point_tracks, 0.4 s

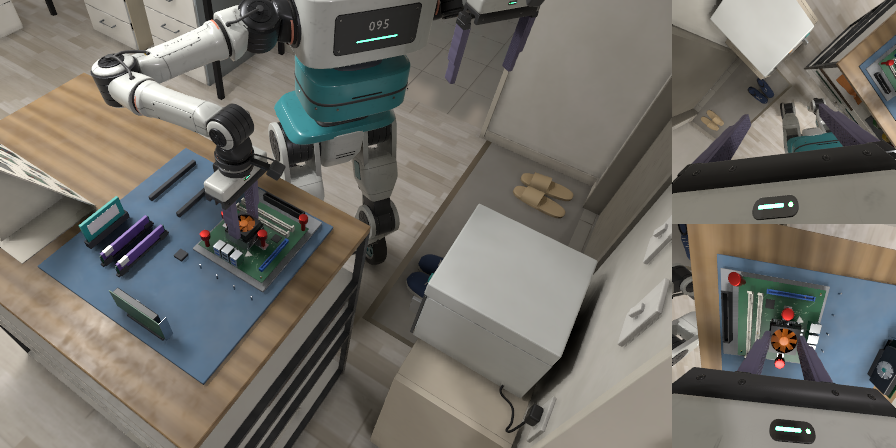R -192 -2 1035, -6 62 78, -53 64 -55, 49. L 293 -313 1007, -6 62 78, -92 26 -28, 128. Base. Camera 903, 6 -62 -78
0: (237.4, 182.4, 0.941)
1: (252.9, 211.4, 1.054)
2: (232.0, 232.7, 1.016)
10: (498.3, 11.9, 0.913)
11: (448.2, 75.0, 0.987)
12: (509.8, 62.0, 1.028)
base: (0.000, 0.000, 0.000)

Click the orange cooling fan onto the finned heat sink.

0: (237.6, 185.2, 0.949)
1: (251.7, 215.3, 1.059)
2: (233.9, 233.4, 1.026)
10: (498.2, 11.8, 0.913)
11: (448.1, 74.9, 0.987)
12: (509.7, 61.9, 1.028)
